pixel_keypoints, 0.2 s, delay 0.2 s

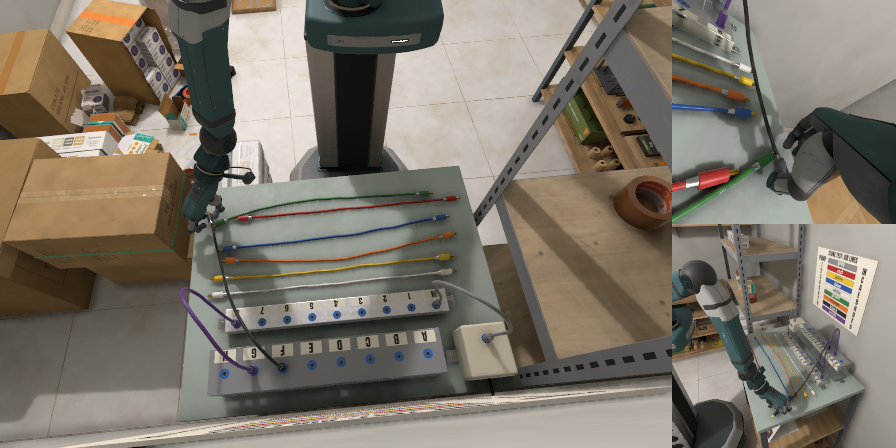R -314 -4 918, -2 45 89, -64 68 -36, 10, tips 18 29 106, 17 65 108, 6 43 75. Base. Camera 827, -3 -44 -90

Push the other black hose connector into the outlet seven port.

R360463512381492512369506509t500499500i500499499m500500500 B500500500
